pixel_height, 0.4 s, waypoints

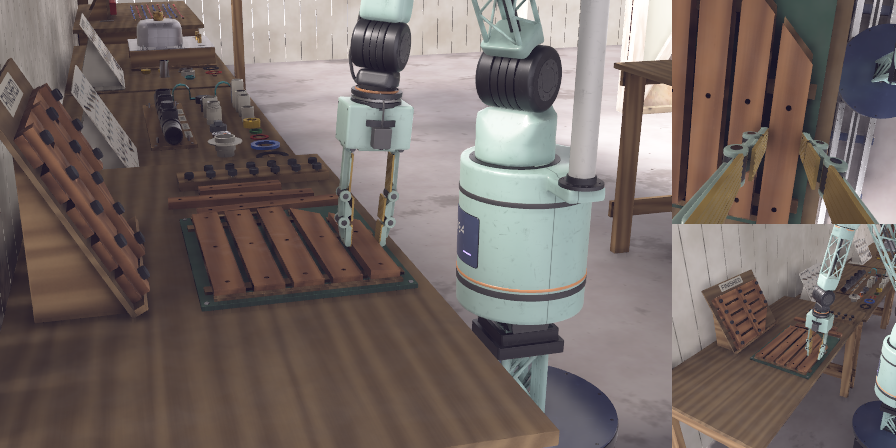R 44 565 1580, -9 100 -2, 97 9 23, 51. Base. Camera 613, 0 33 94, 100 1 0

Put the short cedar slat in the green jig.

R363232044502500492490 B500500500
